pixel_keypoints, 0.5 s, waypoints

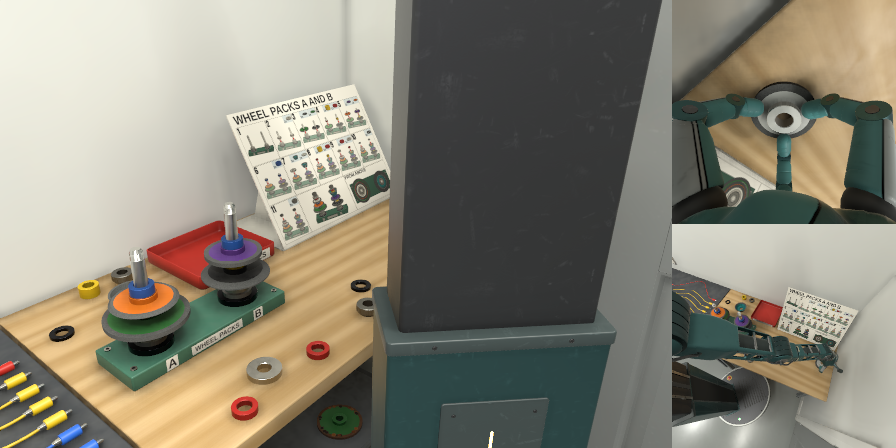R 216 -33 1358, 1 91 41, -24 40 -88, 46, tips 0 -34 139, 26 15 137, -26 15 136. Base. Camera 541, -1 -91 -41

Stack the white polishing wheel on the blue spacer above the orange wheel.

R592407501590472498587486504t500507498i498499499m503498499 B500500500
